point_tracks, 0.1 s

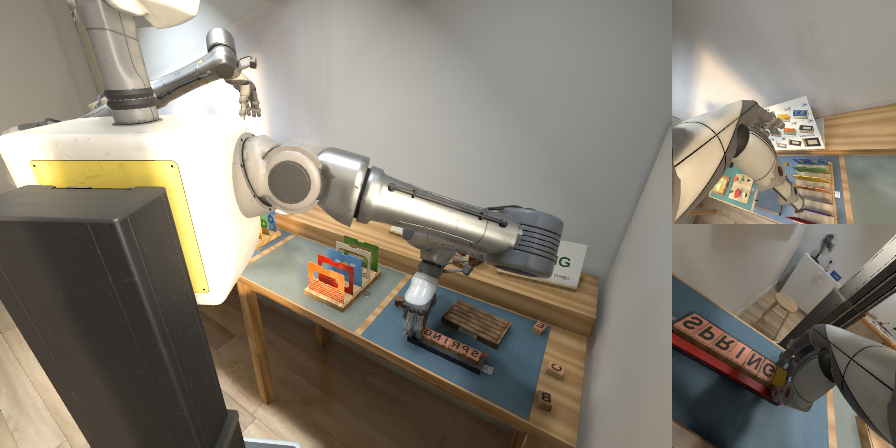R 223 281 901, 1 90 45, -62 36 -70, 25, tips 15 29 134, 26 71 136, 5 69 135, -11 46 60. L -286 -362 1123, 3 89 45, -11 45 -88, 104, tips 9 10 133, 25 -112 135, 6 -113 135, -11 -113 131. Base. Camera 701, -3 -89 -45
0: (422.6, 291.4, 0.847)
1: (421.7, 322.6, 0.917)
2: (414.2, 332.2, 0.885)
3: (0.015, 0.029, 0.134)
4: (0.026, 0.071, 0.136)
5: (0.005, 0.069, 0.135)
6: (-0.011, 0.046, 0.060)
10: (244.0, 75.9, 1.068)
11: (243.0, 118.2, 1.068)
12: (255.4, 112.0, 1.177)
13: (0.009, 0.010, 0.133)
14: (0.025, -0.112, 0.135)
15: (0.006, -0.113, 0.135)
16: (-0.011, -0.113, 0.131)
base: (0.000, 0.000, 0.000)

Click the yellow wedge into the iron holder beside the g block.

0: (422.6, 290.7, 0.846)
1: (420.3, 323.7, 0.909)
2: (415.6, 329.8, 0.889)
3: (0.018, 0.062, 0.121)
4: (0.023, 0.054, 0.130)
5: (0.006, 0.054, 0.128)
10: (243.8, 75.9, 1.068)
11: (242.8, 118.2, 1.068)
12: (255.2, 112.0, 1.177)
